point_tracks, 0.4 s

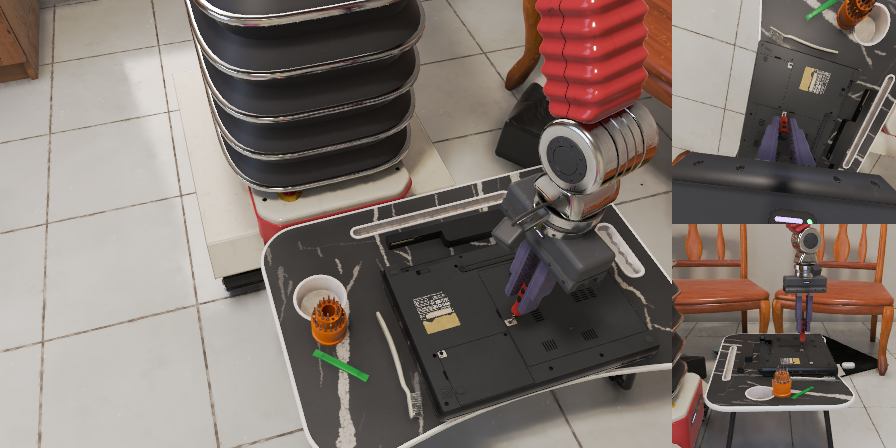R 242 93 748, 1 61 80, -40 -73 56, 17. Camera 1023, -1 -61 -79
0: (548.0, 240.6, 0.653)
1: (529.9, 306.0, 0.738)
2: (513.3, 283.2, 0.758)

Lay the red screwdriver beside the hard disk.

0: (544.1, 241.9, 0.660)
1: (519.9, 304.1, 0.748)
2: (517.2, 286.3, 0.764)
